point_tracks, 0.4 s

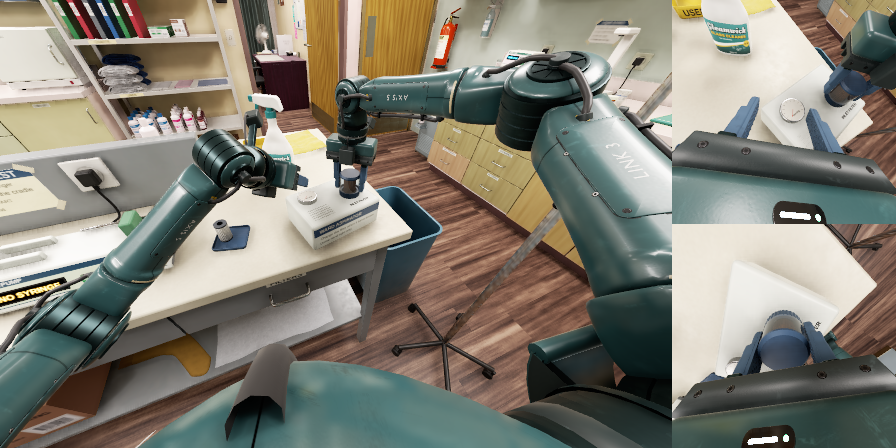R 36 -104 588, 0 74 68, 94 23 -25, 54. L -108 -102 512, 22 -6 97, 96 21 -20, 66. Base. Camera 436, 0 -73 -68
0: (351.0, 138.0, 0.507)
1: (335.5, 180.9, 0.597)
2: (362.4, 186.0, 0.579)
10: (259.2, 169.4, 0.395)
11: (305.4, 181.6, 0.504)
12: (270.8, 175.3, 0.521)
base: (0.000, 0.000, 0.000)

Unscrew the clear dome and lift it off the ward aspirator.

0: (351.9, 137.6, 0.506)
1: (339.0, 187.1, 0.574)
2: (359.5, 178.9, 0.602)
10: (259.5, 169.3, 0.395)
11: (305.6, 181.5, 0.503)
12: (271.0, 175.3, 0.520)
